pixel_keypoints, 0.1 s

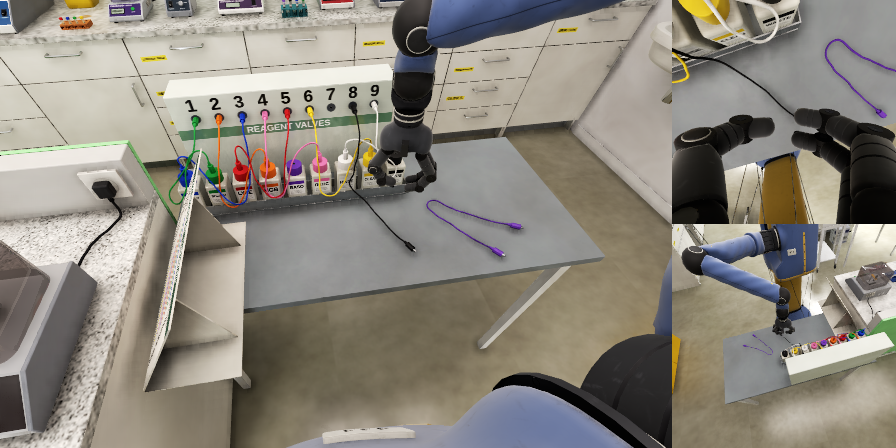R 159 -95 792, 6 67 74, 98 11 -18, 20, tips 0 -23 159, 15 21 160, -15 20 160. Base. Camera 1506, 0 -64 -77

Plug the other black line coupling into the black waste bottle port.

R573395498557456493577453503t500499500i500500500m500500500 B500500500
